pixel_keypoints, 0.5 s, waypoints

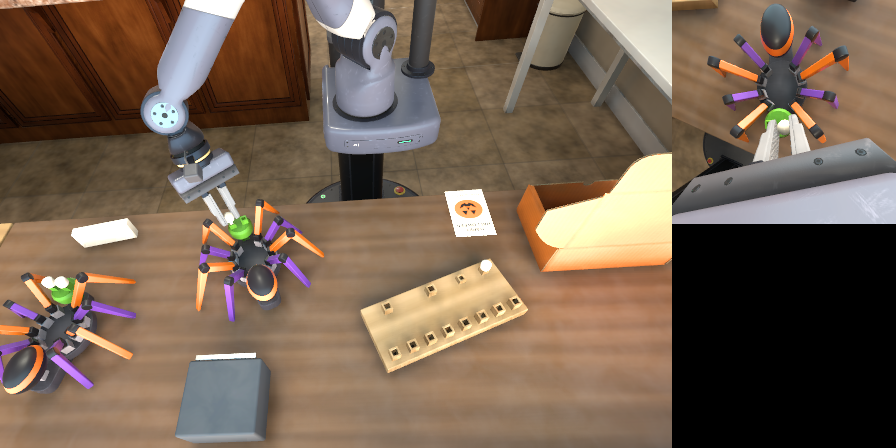R -214 -17 753, 30 77 57, -77 54 -33, 17. Base. Camera 687, -7 -59 -80

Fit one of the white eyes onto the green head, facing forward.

R363415510398486506389494514 B500500500
